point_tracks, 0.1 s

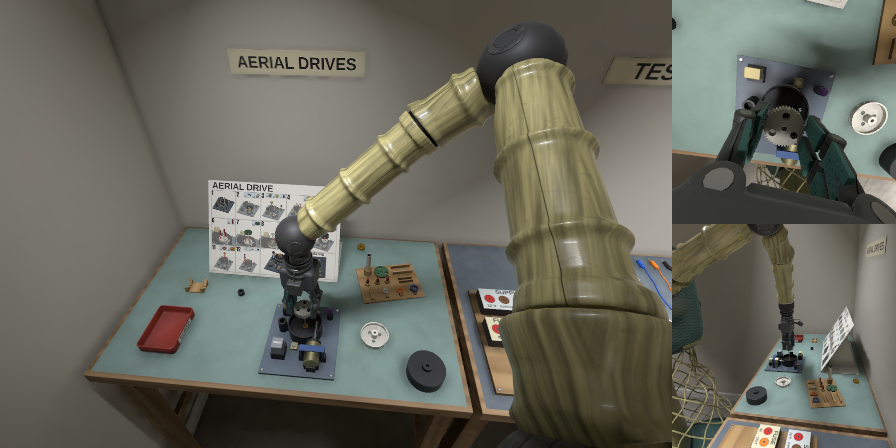R -82 204 837, 1 78 63, 98 13 -17, 49. Base. Head -27 39. Camera 1634, 0 -77 -64
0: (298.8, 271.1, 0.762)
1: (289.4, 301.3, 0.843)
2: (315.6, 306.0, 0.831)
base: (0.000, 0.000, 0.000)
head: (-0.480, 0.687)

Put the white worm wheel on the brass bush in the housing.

0: (299.2, 272.8, 0.766)
1: (291.8, 303.0, 0.846)
2: (313.7, 306.9, 0.836)
